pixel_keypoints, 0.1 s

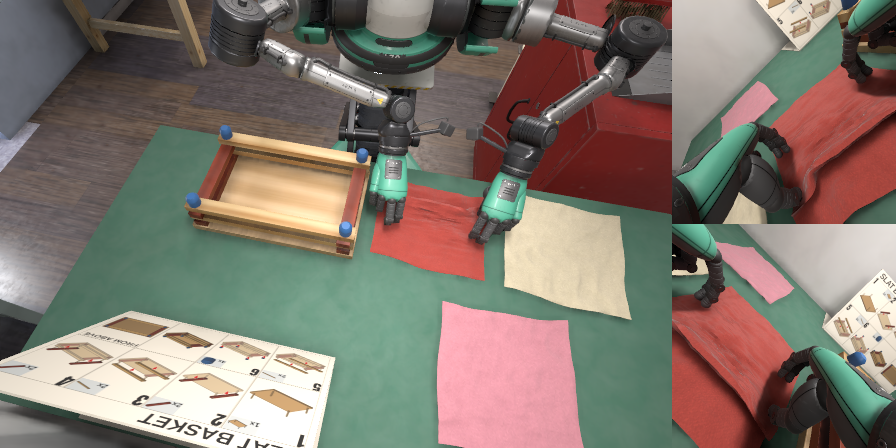R 126 -37 805, -2 51 86, -7 86 -51, 41, tips 15 19 124, 24 75 125, 6 75 125, -10 40 66, -22 40 60. L 320 2 786, -2 52 86, 37 -79 49, 50, tips 15 -11 124, 23 -76 126, 6 -76 125, -10 -40 66, -22 -39 59. Base. Camera 1511, 1 -48 -88

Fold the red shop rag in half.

R562425501553458500552487506t500501500i500499500m500499500r500500499l500500500 L662456498643485497637518503t500494500i500500500m500499500r500500500l500500500 B500500500
